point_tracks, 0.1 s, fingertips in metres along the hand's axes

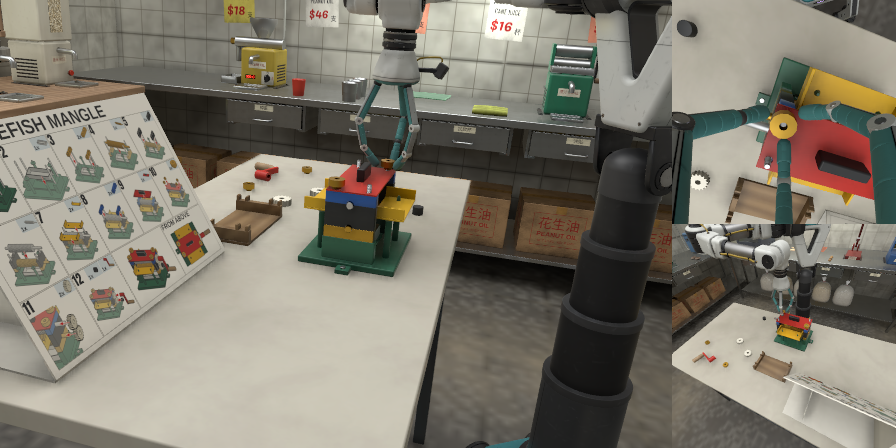R 99 -118 1119, -6 94 34, -44 28 -85, 34, tips 0 -23 199, 20 12 199, -20 12 199. Base. Camera 413, 6 -94 -34
0: (393.6, 95.7, 1.079)
1: (392.9, 157.5, 1.142)
2: (382.4, 162.9, 1.096)
3 thumb: (0.000, -0.023, 0.199)
4 index: (0.020, 0.012, 0.199)
5 middle: (-0.020, 0.012, 0.199)
base: (0.000, 0.000, 0.000)

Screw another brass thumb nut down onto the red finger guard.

0: (393.1, 95.2, 1.079)
1: (392.0, 157.5, 1.138)
2: (382.6, 161.9, 1.100)
3 thumb: (0.000, -0.019, 0.199)
4 index: (0.016, 0.010, 0.199)
5 middle: (-0.016, 0.010, 0.199)
